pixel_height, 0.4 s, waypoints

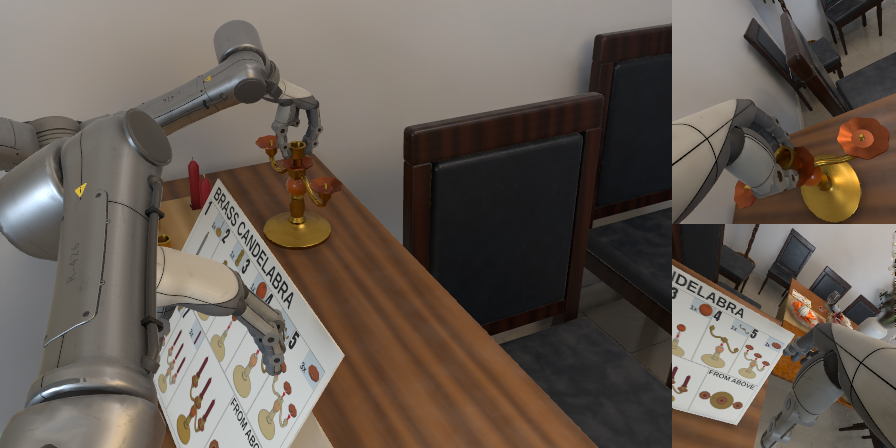R -116 517 572, 1 100 1, 97 -1 25, 104, tips 9 -10 133, 25 112 135, 7 113 135, -11 113 131. L -57 626 1260, -1 100 0, -75 0 -66, 25, tips 15 -29 134, 26 -71 135, 7 -71 135, -11 -45 61. Base. Camera 806, 1 53 85, 100 -2 0

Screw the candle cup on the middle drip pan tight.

R206356289499500501500 L296147180499592499485t501489497i499505499m500503499r500498499 B500500500
